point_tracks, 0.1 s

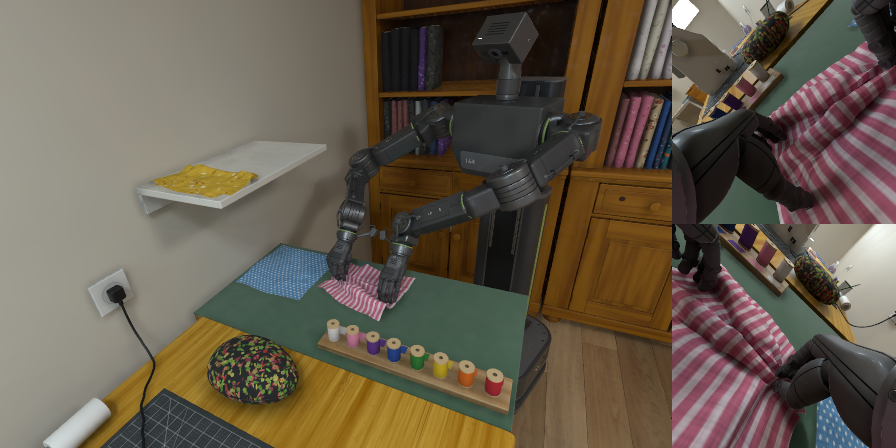R 23 167 1132, 7 90 43, -54 40 -74, 0, tips 13 35 102, 18 42 105, 2 42 105, -10 36 101, -23 40 92. L 153 198 1048, 8 90 44, 57 -40 72, 71, tips 13 5 104, 17 -76 105, 3 -81 105, -11 -73 102, -22 -73 92. Base. Camera 673, -9 -89 -45
0: (339.8, 242.9, 1.080)
1: (344.1, 275.0, 1.140)
2: (340.7, 278.3, 1.125)
3: (0.013, 0.035, 0.102)
4: (0.018, 0.042, 0.105)
5: (0.002, 0.042, 0.105)
6: (-0.010, 0.036, 0.101)
7: (-0.023, 0.040, 0.092)
10: (387.3, 256.1, 0.996)
11: (395.1, 283.6, 1.081)
12: (380.4, 300.4, 1.016)
13: (0.013, 0.005, 0.104)
14: (0.017, -0.076, 0.105)
15: (0.003, -0.081, 0.105)
16: (-0.011, -0.073, 0.102)
17: (-0.022, -0.073, 0.092)
base: (0.000, 0.000, 0.000)

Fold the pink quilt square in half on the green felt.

0: (339.8, 244.5, 1.084)
1: (344.3, 276.3, 1.144)
2: (340.9, 279.6, 1.129)
3: (0.018, 0.066, 0.082)
4: (0.014, 0.017, 0.090)
5: (0.005, 0.030, 0.099)
6: (-0.010, 0.038, 0.102)
10: (387.3, 255.3, 0.994)
11: (394.3, 283.6, 1.075)
12: (381.5, 298.5, 1.019)
13: (0.013, 0.003, 0.105)
14: (0.017, -0.071, 0.105)
15: (0.003, -0.072, 0.106)
16: (-0.011, -0.068, 0.102)
17: (-0.023, -0.071, 0.091)
